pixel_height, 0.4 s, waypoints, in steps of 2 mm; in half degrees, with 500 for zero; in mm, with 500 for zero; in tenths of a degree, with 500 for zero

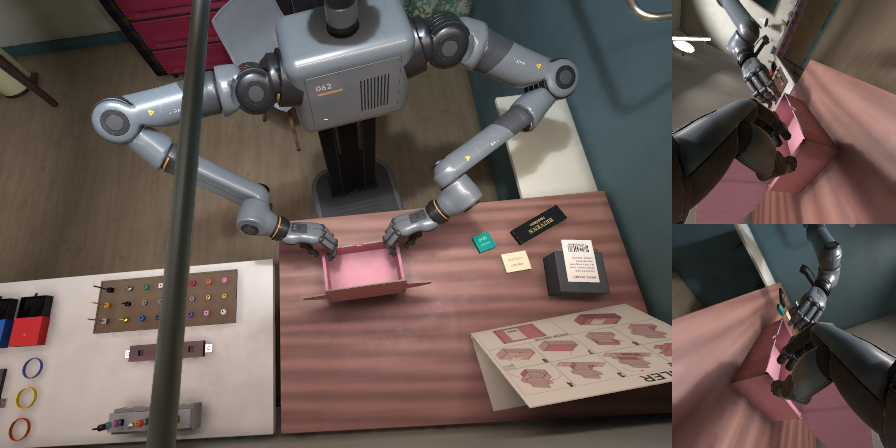R -131 956 273, 28 88 -39, 96 -23 16, 26, tips 16 26 124, 25 68 124, 6 68 125, -15 69 121. L 82 957 286, -19 88 -43, 98 22 2, 25, tips 17 -26 123, 25 -68 124, 6 -67 124, -14 -68 121. Base. Camera 1858, -9 94 34, 100 10 0

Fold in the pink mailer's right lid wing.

R321249451t500500500i500500500m500500500r500500500 L399243451500500500501t500500500i500500500m500500500r500500500 B436500500
